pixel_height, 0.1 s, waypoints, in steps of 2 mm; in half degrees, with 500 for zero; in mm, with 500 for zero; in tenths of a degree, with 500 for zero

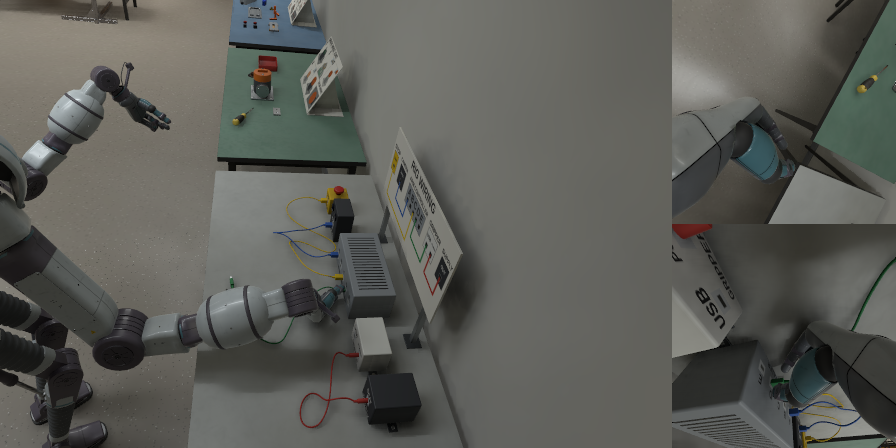R 142 1040 879, 59 19 78, -28 96 -2, 13, tips 23 35 154, 23 82 156, 8 55 93. L -543 919 1552, 92 37 -10, 30 -86 -40, 10, tips 22 -36 153, 23 -80 155, 9 -54 93. Base. Camera 1885, 9 65 75, 99 -14 0

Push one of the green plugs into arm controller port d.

R331295428494500504497t498503499i500499499m500500499 L164122483500499500501t500500500i500500500m500500500 B500500500
